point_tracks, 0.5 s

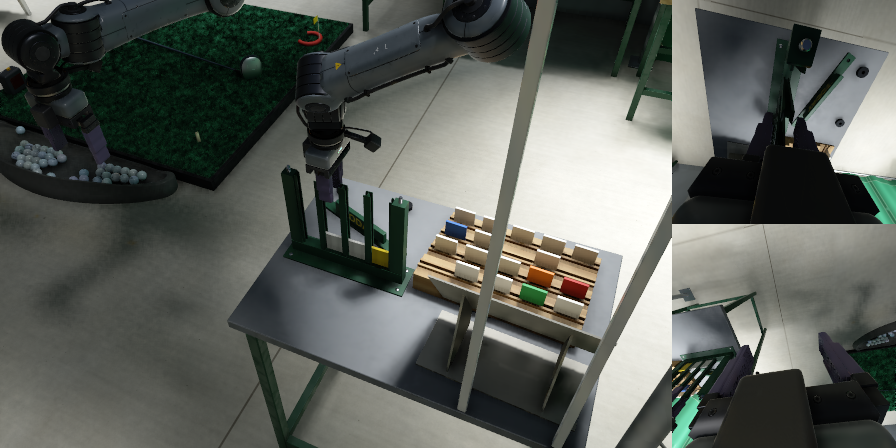R -474 -140 1094, 6 69 72, -90 -28 34, 94. L -10 -70 1183, 5 69 72, 43 -67 61, 32. Base. Camera 1022, -6 -69 -72
0: (52.8, 92.1, 1.007)
1: (102.4, 154.7, 1.075)
2: (55.9, 140.3, 1.113)
10: (326.2, 140.5, 1.096)
11: (335.3, 179.8, 1.198)
12: (324.0, 196.2, 1.167)
base: (0.000, 0.000, 0.000)

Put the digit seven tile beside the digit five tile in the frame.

0: (52.8, 92.1, 1.007)
1: (102.4, 154.6, 1.075)
2: (55.8, 140.2, 1.113)
10: (363.5, 117.2, 1.084)
11: (370.0, 159.3, 1.186)
12: (359.3, 175.1, 1.154)
